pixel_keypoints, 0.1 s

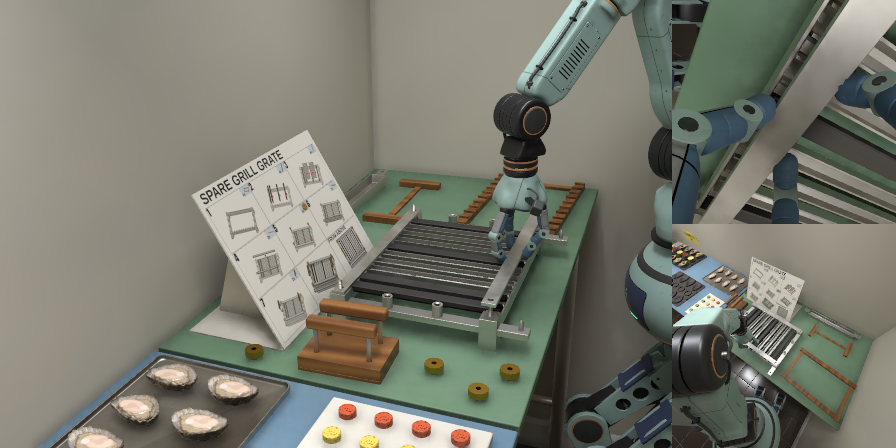R 338 48 1370, 7 93 37, -91 -9 41, 47, tips 0 -14 147, 36 21 146, -33 20 147. Base. Camera 664, -4 -93 -38

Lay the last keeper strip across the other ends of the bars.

R682448500694541502666537497t500514493i500491499m503489498 B500500500
